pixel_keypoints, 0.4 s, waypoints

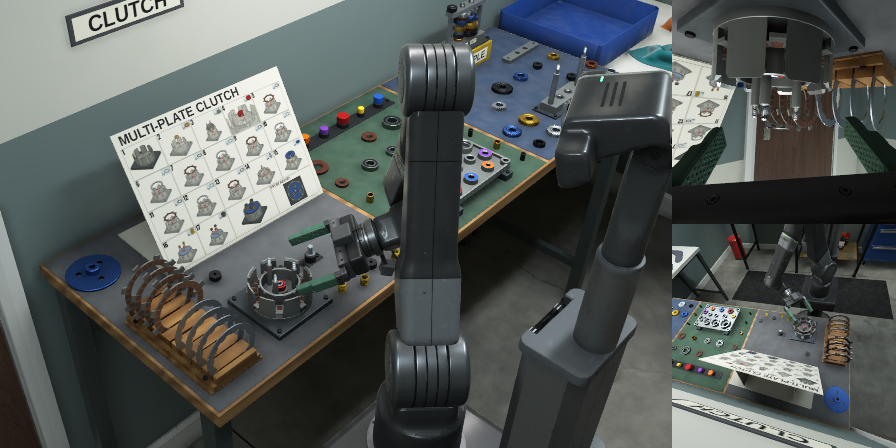R -66 72 1477, -93 34 14, 16 71 -68, 110. Base. Camera 1945, 2 -79 -62

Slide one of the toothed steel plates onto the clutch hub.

R509513472436518453468611489 B500500500
